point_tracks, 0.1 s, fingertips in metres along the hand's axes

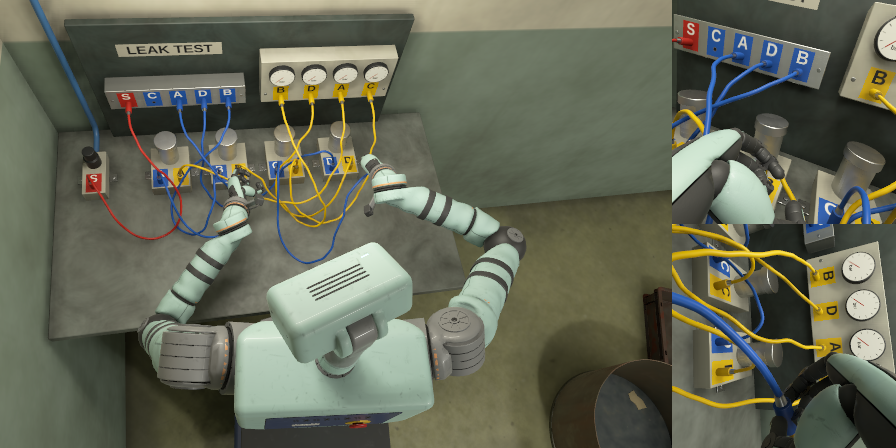R 104 -142 1351, 27 3 96, -58 -80 19, 0, tips 14 28 89, 16 49 91, 5 29 66. L -213 -119 1365, 52 -31 79, 71 68 -20, 14, tips 14 -21 90, 14 -59 91, 6 -36 63. Base. Camera 1340, 14 -41 -90
0: (364.8, 162.0, 1.236)
1: (376.8, 171.6, 1.350)
2: (372.3, 165.7, 1.353)
3 thumb: (0.014, 0.028, 0.089)
4 index: (0.016, 0.049, 0.091)
5 middle: (0.005, 0.029, 0.066)
10: (222.7, 190.0, 1.270)
11: (258.7, 182.4, 1.361)
12: (249.9, 173.9, 1.368)
13 thumb: (0.014, -0.021, 0.090)
14 index: (0.014, -0.059, 0.091)
15 middle: (0.006, -0.036, 0.063)
base: (0.000, 0.000, 0.000)

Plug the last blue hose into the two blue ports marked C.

0: (365.3, 147.7, 1.218)
1: (373.0, 155.3, 1.335)
2: (367.7, 149.8, 1.337)
3 thumb: (0.017, 0.043, 0.081)
4 index: (0.018, 0.033, 0.081)
10: (218.0, 198.7, 1.230)
11: (254.3, 188.5, 1.323)
12: (244.7, 179.9, 1.329)
13 thumb: (0.013, -0.020, 0.091)
14 index: (0.013, -0.059, 0.091)
15 middle: (0.006, -0.037, 0.063)
